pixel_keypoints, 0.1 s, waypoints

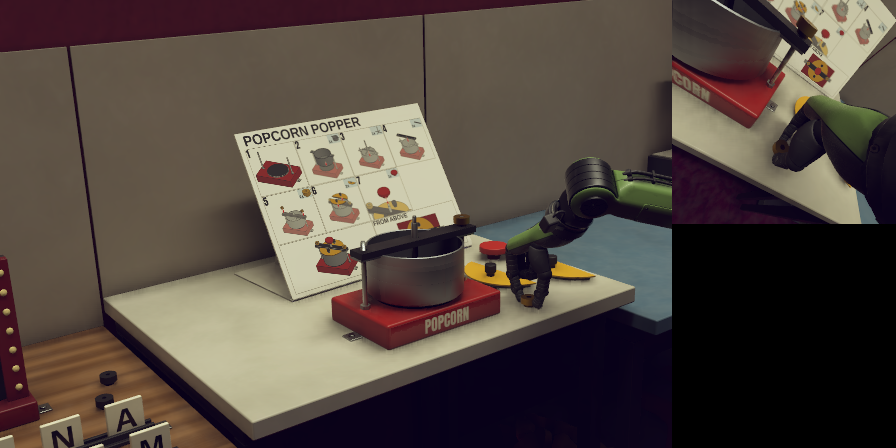R 305 115 1379, 5 95 29, -55 -22 81, 10, tips 15 27 125, 16 62 126, 6 44 69, -10 41 60. Base. Camera 528, -5 -96 -28

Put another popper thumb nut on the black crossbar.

R691497500695607503685601497t501509497i501491497m500500498r500500498 B500500500
